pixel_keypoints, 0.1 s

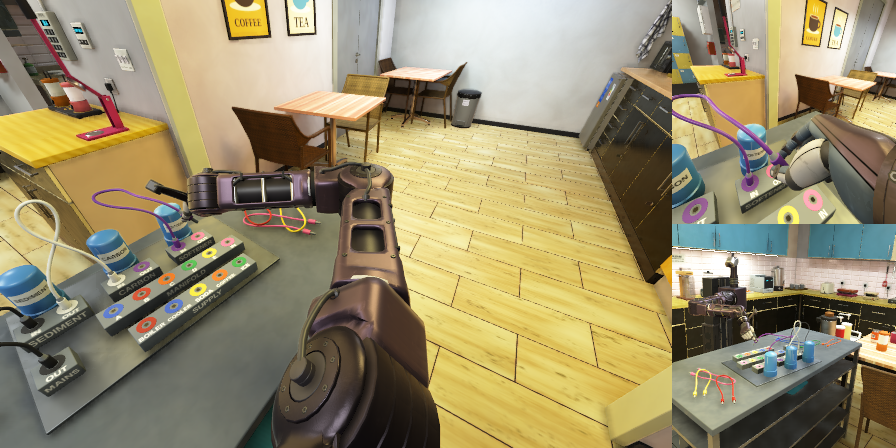R -340 -20 610, -63 58 52, -4 -69 72, 1, tips 13 30 104, 14 50 105, 6 38 53, -9 36 47, -18 35 43. Base. Head -78 37. Camera 506, 0 -80 -60

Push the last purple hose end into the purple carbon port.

R350443474322495461325489454t504527487i504474487m500500500r500500500l500500500
